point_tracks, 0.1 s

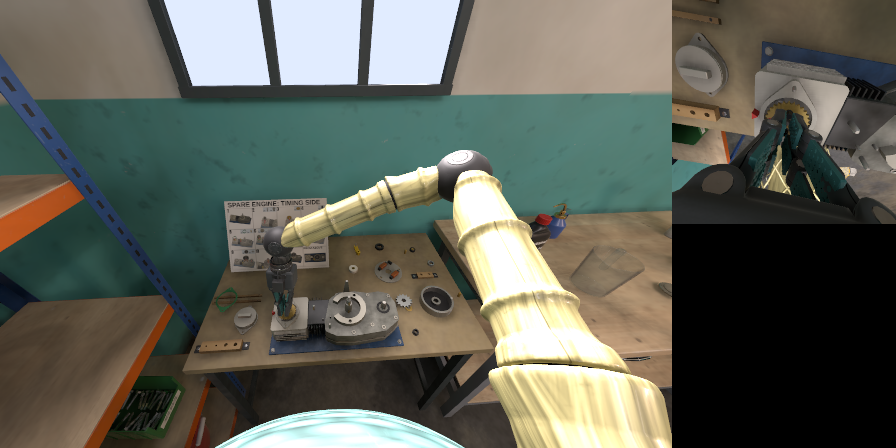R -162 263 714, -1 93 38, 100 4 -5, 7. Camera 1574, 0 -79 -61
0: (281.3, 273.9, 0.668)
1: (279.9, 305.3, 0.714)
2: (288.4, 305.8, 0.713)

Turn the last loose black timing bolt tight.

0: (281.3, 273.9, 0.669)
1: (277.6, 305.2, 0.715)
2: (290.7, 305.9, 0.713)
